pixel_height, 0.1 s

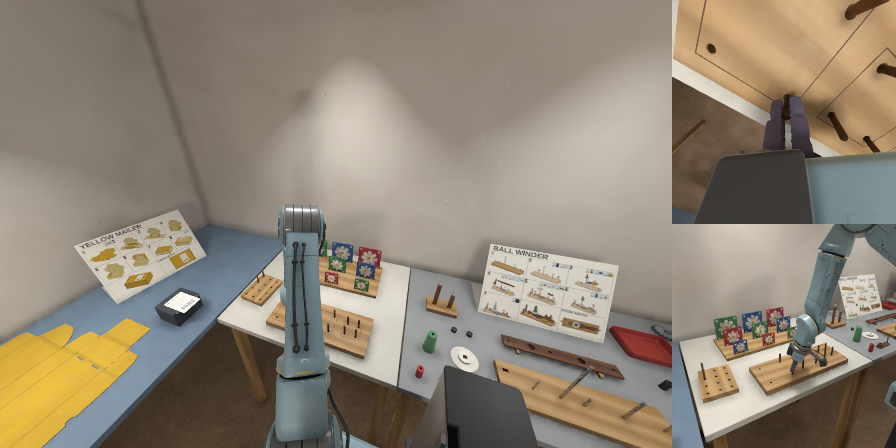R -157 759 579, -11 97 23, 90 0 43, 6. Base. Camera 817, 0 50 87, 100 0 0

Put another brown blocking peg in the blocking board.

R295318058500500500513 B500500500
